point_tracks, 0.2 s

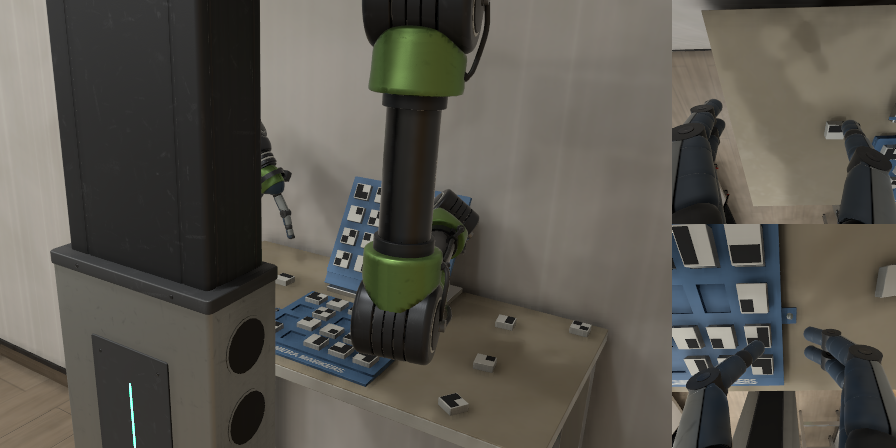R 122 188 1222, -3 95 32, 88 18 -44, 43, tips 0 -31 145, 12 30 147, -12 30 146. L -167 5 1638, -3 95 31, 78 22 -59, 126, tips 0 75 145, 12 -74 147, -12 -74 147. Base. Camera 632, 3 -95 -32
0: (405.7, 264.9, 1.183)
1: (385.5, 321.1, 1.236)
2: (417.3, 329.7, 1.208)
3: (0.000, -0.031, 0.145)
4: (0.012, 0.030, 0.147)
5: (-0.012, 0.030, 0.146)
10: (267.0, 177.8, 1.601)
11: (289.1, 231.8, 1.595)
12: (246.4, 218.8, 1.681)
13: (0.000, 0.075, 0.145)
14: (0.012, -0.074, 0.147)
15: (-0.012, -0.074, 0.147)
base: (0.000, 0.000, 0.000)

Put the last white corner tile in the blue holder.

0: (448.7, 268.6, 1.174)
1: (426.8, 325.5, 1.226)
2: (460.3, 333.6, 1.199)
10: (267.0, 177.8, 1.601)
11: (289.0, 231.8, 1.595)
12: (246.3, 218.8, 1.681)
